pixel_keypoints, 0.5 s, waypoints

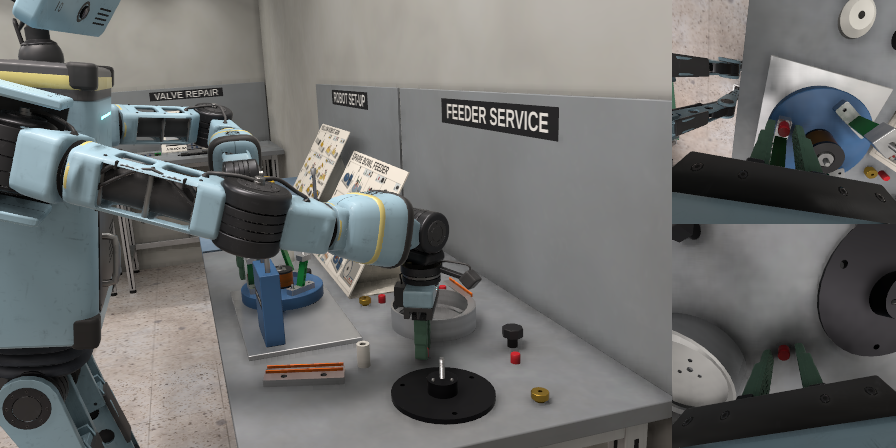R 149 211 1080, 5 97 24, -25 25 -94, 31. L -183 104 1349, 6 97 24, 96 -12 25, 25. Base. Camera 494, -6 -97 -24

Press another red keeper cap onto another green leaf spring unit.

R584583500586678487584685514 L409489500
